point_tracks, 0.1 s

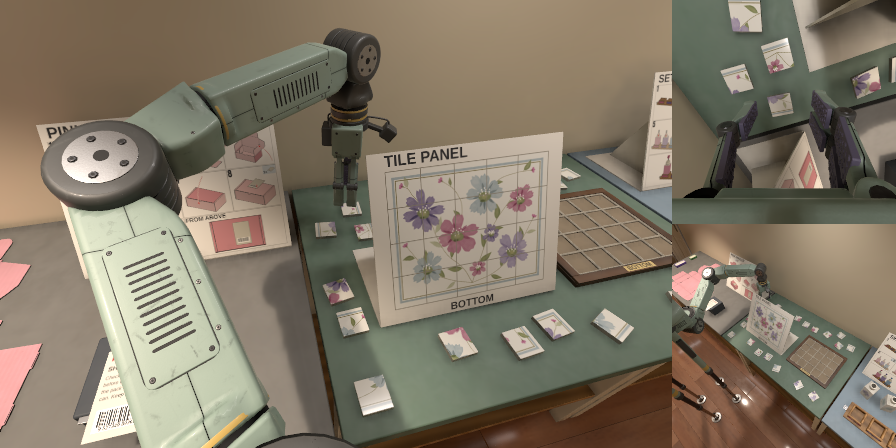R 22 -75 641, 0 74 67, -11 66 -74, 62. Base. Camera 514, 0 -74 -68
0: (347.4, 132.2, 0.560)
1: (347.2, 175.9, 0.671)
2: (343.9, 198.9, 0.610)
base: (0.000, 0.000, 0.000)

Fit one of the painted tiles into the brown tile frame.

0: (361.7, 150.8, 0.591)
1: (356.3, 189.3, 0.702)
2: (360.6, 212.8, 0.642)
